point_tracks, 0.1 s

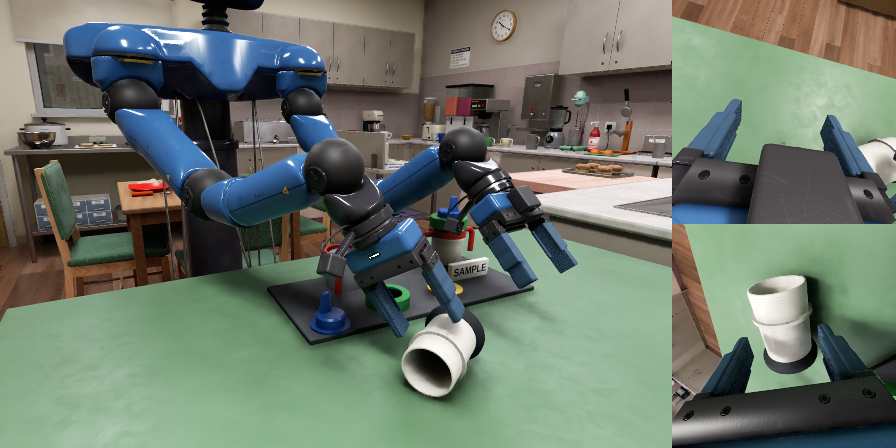R 116 120 522, 53 85 8, -70 38 61, 75. L 295 64 572, 40 83 -40, -83 14 -54, 94. Camera 326, 1 -97 -25
0: (376.3, 237.5, 0.512)
1: (457.1, 306.7, 0.493)
2: (395.4, 324.2, 0.550)
10: (496.7, 199.8, 0.619)
11: (520.6, 276.5, 0.541)
12: (565.0, 260.4, 0.603)

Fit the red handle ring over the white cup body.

0: (382.5, 244.9, 0.513)
1: (462.1, 315.5, 0.494)
2: (400.1, 330.5, 0.553)
10: (496.7, 199.9, 0.620)
11: (520.5, 276.6, 0.541)
12: (564.9, 260.5, 0.603)
